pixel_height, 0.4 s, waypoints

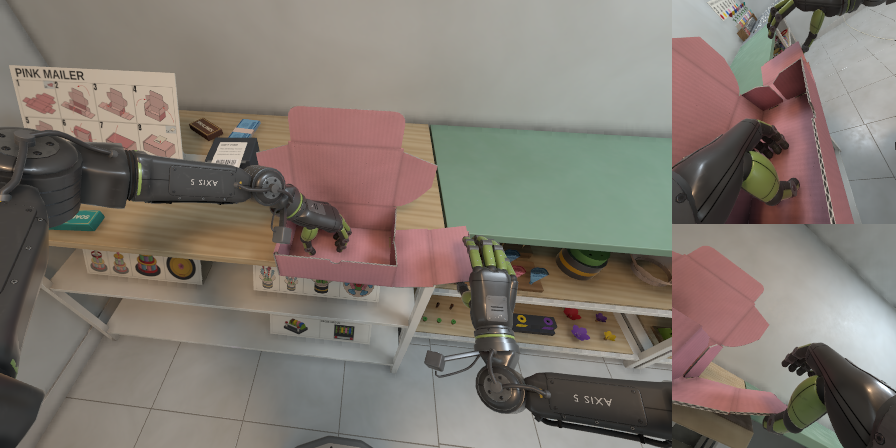R 252 506 354, 4 41 91, 6 -91 40, 76, tips 15 1 124, 21 92 125, 4 92 125, -12 92 122, -28 93 108. L -24 558 428, 1 100 0, -97 1 -24, 45, tips 14 -18 124, 21 -78 125, 5 -78 125, -13 -78 121, -27 -80 109. Base. Head 7 48. Camera 575, 0 74 67, 100 0 0

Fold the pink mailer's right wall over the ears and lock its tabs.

R454234140495492508499t500500500i500500500m500501500r500500500l500500500 L324251005500501500485t499493500i500500500m499501501r500500500l500500500 B500500500
